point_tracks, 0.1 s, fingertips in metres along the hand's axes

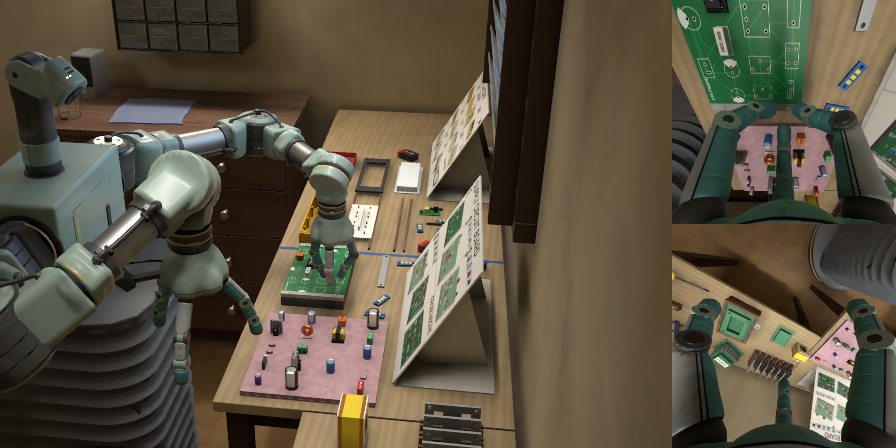R -190 160 1152, 0 89 46, 14 -45 88, 142, tips 0 -82 147, 71 41 147, -71 41 147. L -8 110 1799, 0 89 46, 93 -18 33, 22, tips 0 19 147, 17 -10 147, -16 -9 146. Base. Camera 984, 0 -89 -46
0: (191.2, 262.9, 1.098)
1: (180.6, 373.5, 1.081)
2: (213.7, 306.3, 1.224)
3 thumb: (0.000, -0.082, 0.147)
4 index: (0.071, 0.041, 0.147)
5 middle: (-0.071, 0.041, 0.147)
10: (331.1, 224.9, 1.743)
11: (340.3, 271.9, 1.806)
12: (322.2, 275.7, 1.792)
13 thumb: (0.000, 0.019, 0.147)
14 index: (0.017, -0.010, 0.147)
15 middle: (-0.016, -0.009, 0.146)
base: (0.000, 0.000, 0.000)

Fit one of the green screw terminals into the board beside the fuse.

0: (191.5, 263.0, 1.098)
1: (180.8, 373.5, 1.081)
2: (213.9, 306.3, 1.224)
10: (350.5, 242.7, 1.673)
11: (359.7, 291.0, 1.735)
12: (341.1, 295.2, 1.721)
13 thumb: (0.000, 0.020, 0.147)
15 middle: (-0.017, -0.009, 0.146)
